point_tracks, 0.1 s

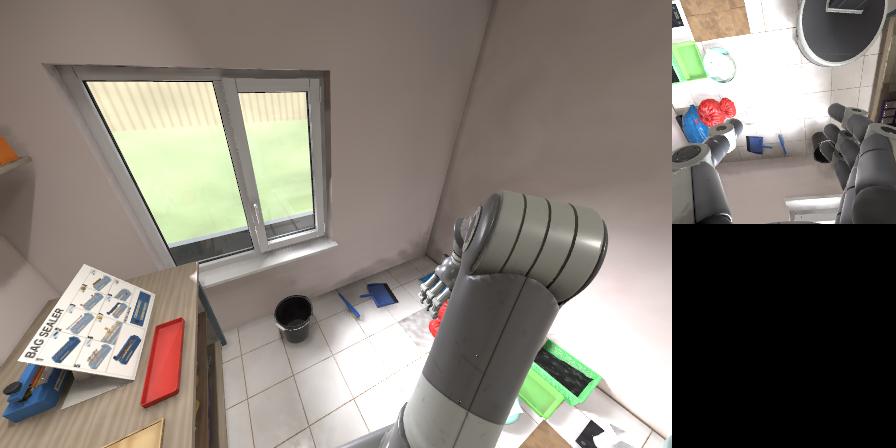R 372 258 755, 0 85 53, -96 15 -25, 112, tips 0 -69 176, 30 66 178, 0 66 178, -30 66 178. Base. Camera 886, 0 -85 -53
0: (455.4, 273.7, 0.691)
1: (461.3, 295.1, 0.771)
2: (428.6, 304.4, 0.738)
3: (0.000, -0.069, 0.176)
4: (0.030, 0.066, 0.178)
5: (0.000, 0.066, 0.178)
6: (-0.030, 0.066, 0.178)
base: (0.000, 0.000, 0.000)

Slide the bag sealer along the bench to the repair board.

0: (455.2, 273.7, 0.691)
1: (461.2, 295.1, 0.771)
2: (428.4, 304.4, 0.738)
3: (0.000, -0.068, 0.176)
base: (0.062, 0.002, 0.067)
